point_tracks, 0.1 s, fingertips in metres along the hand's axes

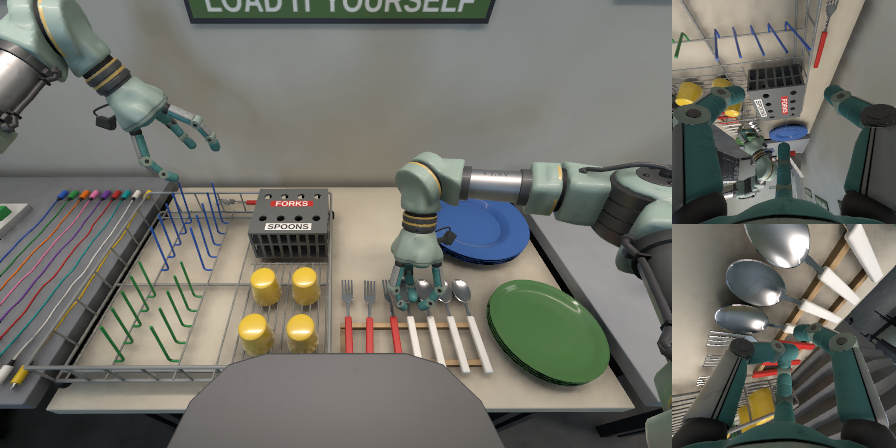R 148 150 560, -1 95 30, 1 30 -95, 18, tips 0 9 130, 19 10 147, -18 11 147. L -286 -138 562, 43 56 71, -41 -57 71, 98, tips 0 58 147, 49 -28 147, -49 -28 147. Base. Head 0 46. Camera 1317, 0 -69 -72
0: (416.0, 242.4, 0.524)
1: (407.8, 293.9, 0.578)
2: (412.9, 304.8, 0.542)
3 thumb: (0.000, 0.009, 0.130)
4 index: (0.019, 0.010, 0.147)
5 middle: (-0.018, 0.011, 0.147)
10: (133.8, 100.5, 0.477)
11: (188.8, 142.1, 0.604)
12: (192.0, 165.9, 0.520)
13 thumb: (0.000, 0.058, 0.147)
14 index: (0.049, -0.028, 0.147)
15 middle: (-0.049, -0.028, 0.147)
base: (0.000, 0.000, 0.000)
head: (-0.001, 0.798)

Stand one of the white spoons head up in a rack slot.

0: (412.8, 251.6, 0.543)
1: (404.8, 299.8, 0.601)
2: (410.2, 312.3, 0.559)
3 thumb: (0.000, 0.019, 0.118)
4 index: (0.018, 0.010, 0.146)
10: (133.9, 100.6, 0.478)
11: (188.7, 141.1, 0.608)
12: (192.2, 167.4, 0.516)
13 thumb: (0.000, 0.063, 0.147)
14 index: (0.054, -0.031, 0.147)
15 middle: (-0.054, -0.031, 0.147)
